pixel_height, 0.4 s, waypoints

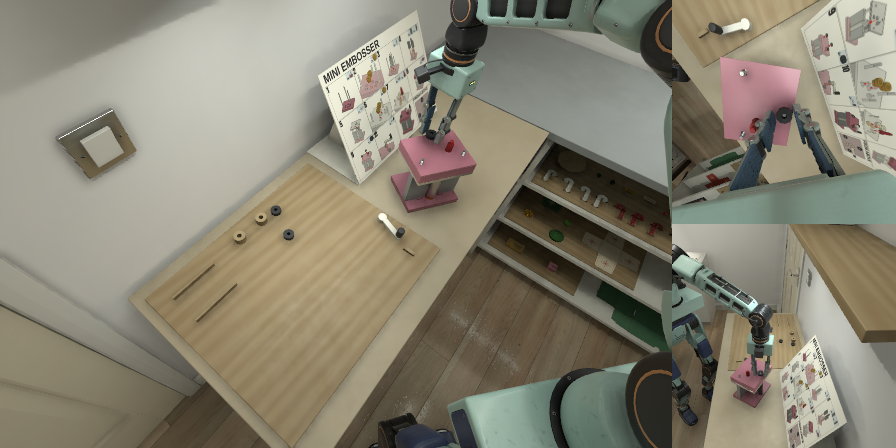R 257 567 657, 0 100 0, -66 0 76, 33. Base. Camera 743, 4 83 56, 100 -4 0

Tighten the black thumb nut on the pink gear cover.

R432129175500456500500 B500500500
